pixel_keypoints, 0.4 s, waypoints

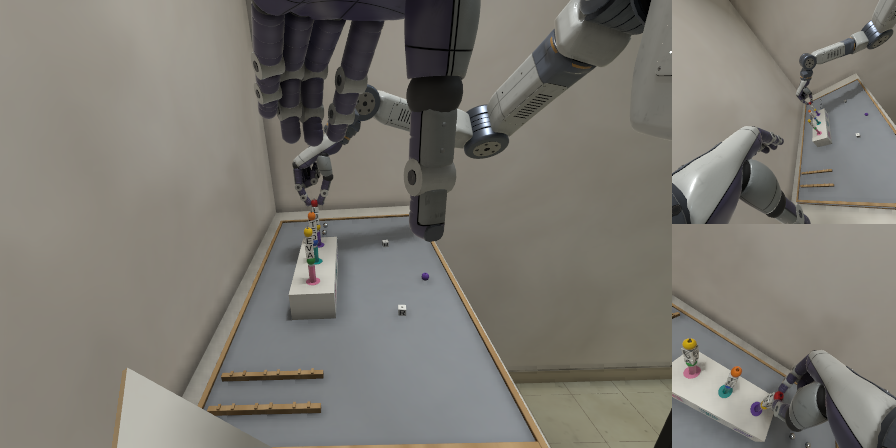R -47 -53 726, 7 95 31, -100 5 6, 3, tips 16 34 124, 16 60 125, 7 45 63, -10 43 56, -22 42 51. L 18 -37 199, -4 80 60, 41 56 -72, 96, tips 15 12 123, 21 -106 124, 4 -106 125, -13 -107 122, -28 -104 102. Base. Camera 408, -7 -92 -39

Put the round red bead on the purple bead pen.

R473378501485462500470463501t500493500i500508500m500499505r500498504l501498504 L560076498 B500501500
